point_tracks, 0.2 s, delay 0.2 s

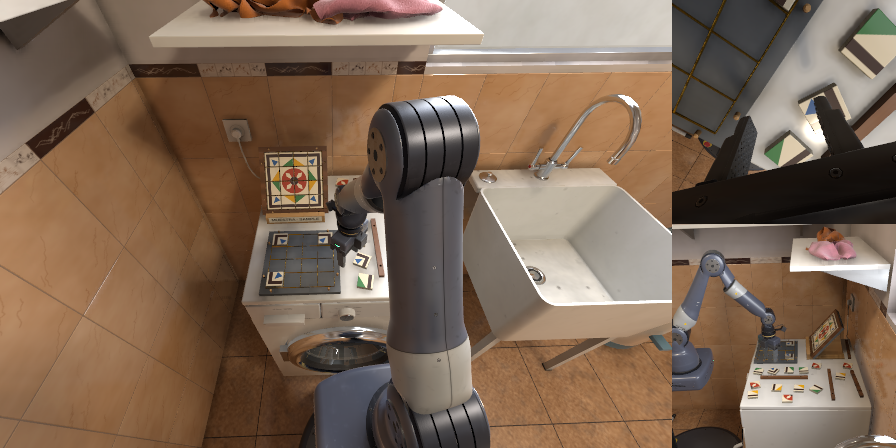R 36 91 795, 0 66 75, 60 -60 53, 56. Base. Camera 711, 0 -66 -75
0: (349.2, 227.3, 0.705)
1: (339.8, 263.2, 0.775)
2: (354.8, 245.8, 0.815)
base: (0.000, 0.000, 0.000)

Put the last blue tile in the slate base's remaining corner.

0: (368.0, 227.2, 0.730)
1: (359.8, 263.3, 0.796)
2: (368.5, 244.2, 0.843)
